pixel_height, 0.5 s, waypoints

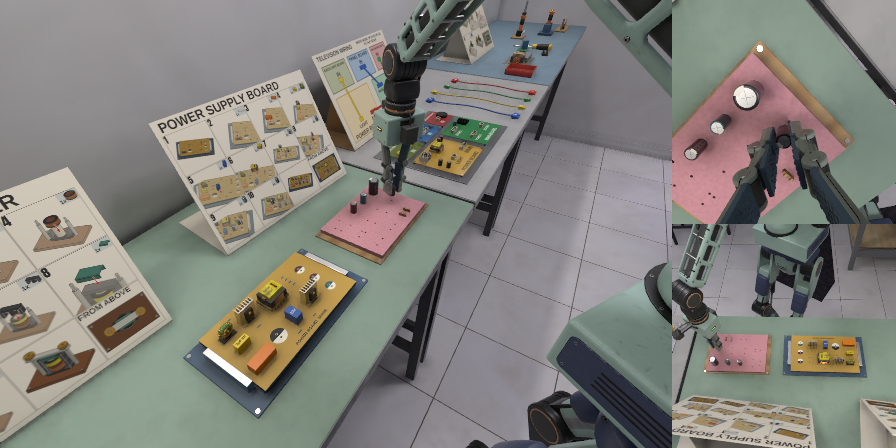R 123 467 723, -1 100 0, 89 1 45, 15. Base. Camera 528, -2 63 78, 100 3 0

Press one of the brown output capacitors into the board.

R366197077500443499485 B500500500
